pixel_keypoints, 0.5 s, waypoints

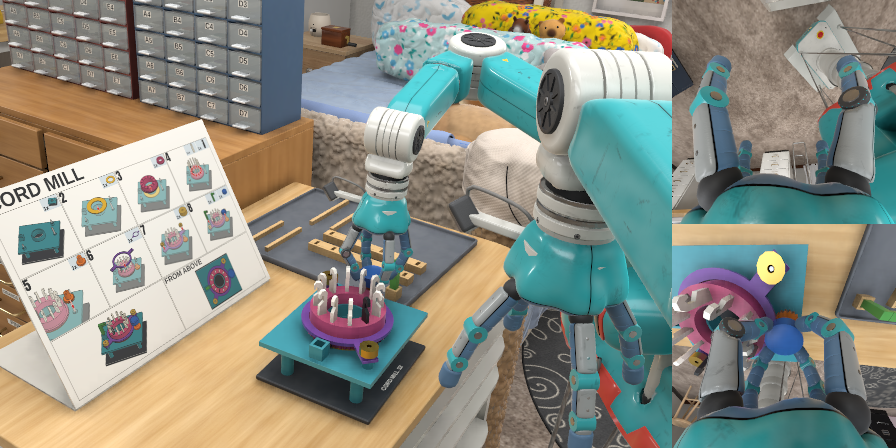R 56 72 1058, -12 92 38, 95 -1 31, 36, tips 0 -25 123, 25 0 123, 0 25 123, -25 0 123. L 159 114 546, -5 90 44, -9 -45 89, 126, tips 0 73 123, 73 0 123, 0 -73 123, -73 0 123. Base. Camera 1380, 5 -90 -44

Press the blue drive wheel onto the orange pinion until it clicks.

R548474507524584509549583504t500521489i471499485m501472485r527499486 L735513500 B500500500
